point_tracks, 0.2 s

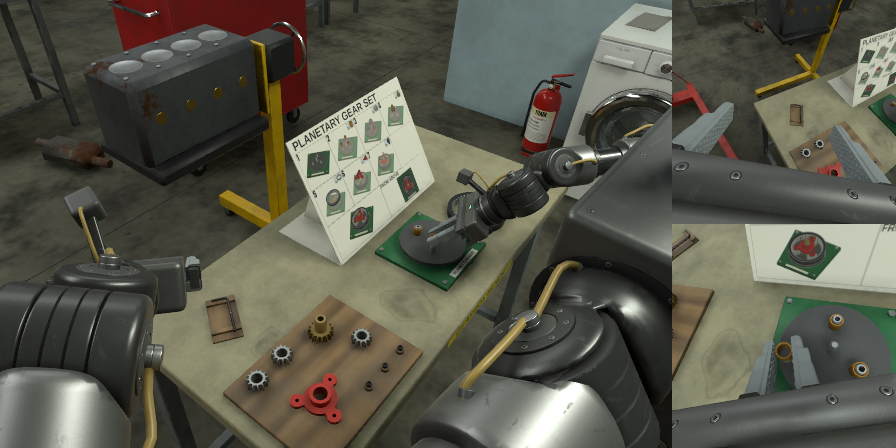R 211 27 1106, -70 42 58, 25 -62 74, 18. L -225 54 584, -25 -8 97, 97 -8 24, 110. Base. Camera 821, 1 -77 -64
0: (482.1, 211.6, 1.036)
1: (432.8, 241.4, 1.092)
2: (434.8, 230.2, 1.120)
10: (119.3, 292.9, 0.468)
11: (194.8, 265.1, 0.600)
12: (72.7, 277.3, 0.568)
base: (0.000, 0.000, 0.000)

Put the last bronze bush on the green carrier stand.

0: (482.6, 211.8, 1.056)
1: (434.4, 237.9, 1.119)
2: (435.6, 232.1, 1.134)
10: (119.2, 293.3, 0.468)
11: (194.7, 265.4, 0.600)
12: (72.6, 277.7, 0.568)
